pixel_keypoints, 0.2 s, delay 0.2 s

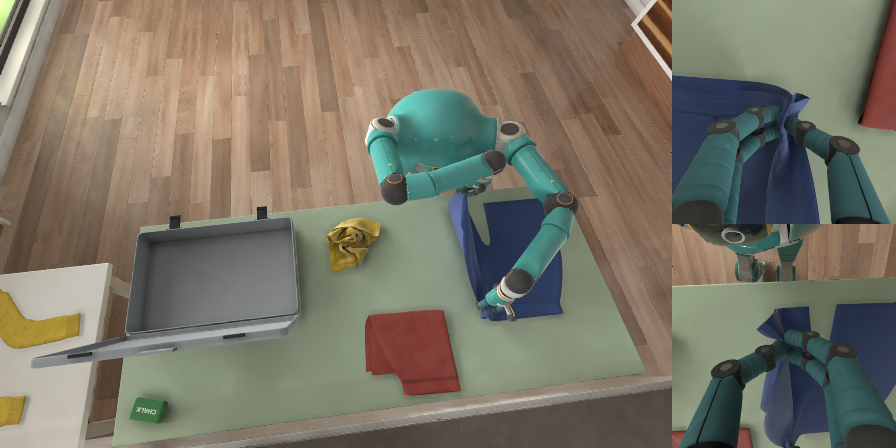R 478 -118 1233, 4 28 96, 99 -14 0, 0, tips 0 -5 142, 12 8 145, -12 8 144. L 529 294 1180, -2 54 84, -99 10 -9, 1, tips 0 8 143, 12 -10 144, -12 -10 145. Base. Camera 1269, 0 -42 -91

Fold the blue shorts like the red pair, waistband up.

R643429499627450499633449499t500518489i500484492m500484492 L664605499648624500651623499t500480488i500516493m500517492 B500500500
